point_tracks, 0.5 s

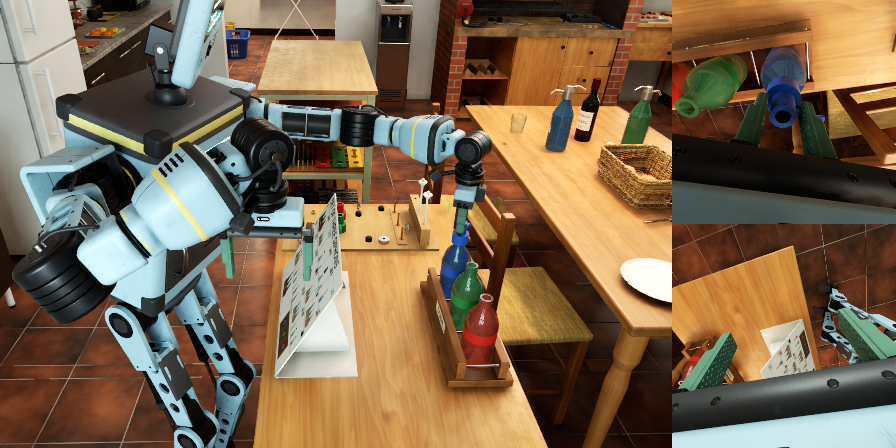R -106 73 856, -2 87 50, -100 -3 2, 110. L 320 0 1383, -2 87 50, 33 -47 82, 34. Base. Camera 941, 2 -86 -50
0: (264.2, 201.9, 0.796)
1: (308.8, 270.6, 0.855)
2: (226.6, 268.0, 0.857)
10: (467.1, 180.5, 1.323)
11: (461.8, 218.2, 1.405)
12: (458.8, 228.1, 1.361)
base: (0.000, 0.000, 0.000)

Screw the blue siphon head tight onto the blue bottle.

0: (264.1, 201.8, 0.796)
1: (308.7, 270.4, 0.855)
2: (226.6, 267.8, 0.857)
10: (467.3, 180.1, 1.324)
11: (453.1, 218.4, 1.403)
12: (469.0, 227.1, 1.365)
